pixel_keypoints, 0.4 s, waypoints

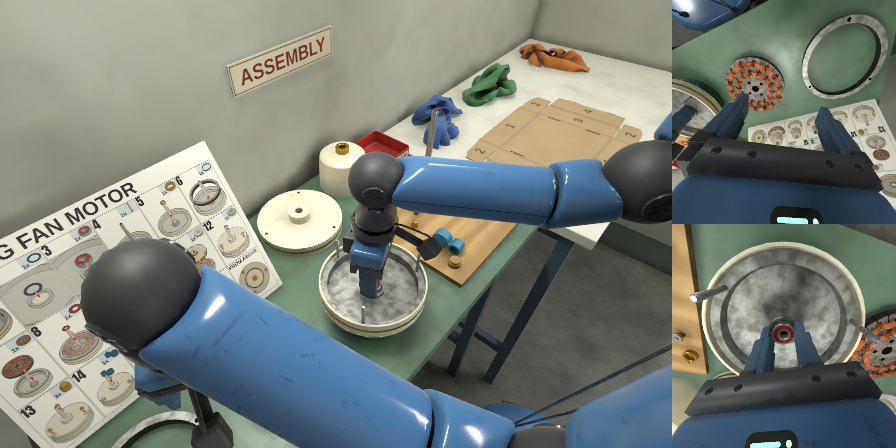R 62 100 677, 4 71 70, -33 68 -66, 30. L -134 181 451, 0 60 80, -96 22 -17, 94. Base. Camera 618, -3 -71 -71

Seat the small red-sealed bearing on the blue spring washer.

R537514501539566506530605496 L353678501 B500500500
